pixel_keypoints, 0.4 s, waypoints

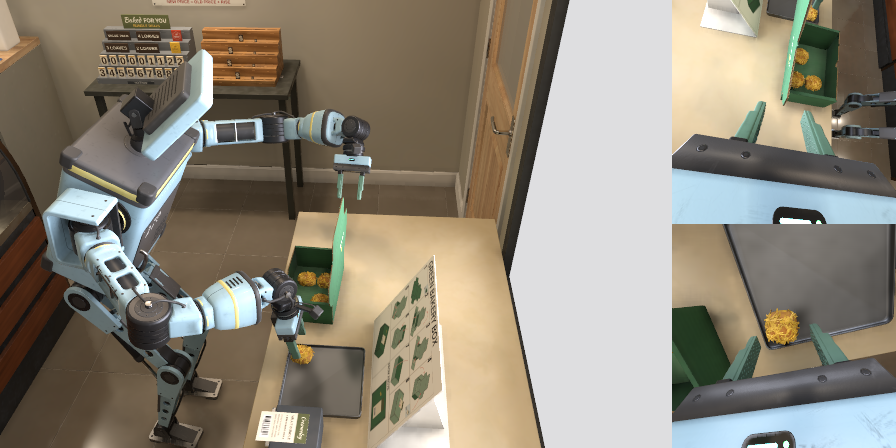R -99 313 1540, 19 78 60, -14 62 -77, 70. L 41 -90 1803, -10 99 -3, -98 -9 15, 50. Base. Camera 1259, -2 -79 -61

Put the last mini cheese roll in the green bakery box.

R451632506465660503459696507 L516398500 B500500500
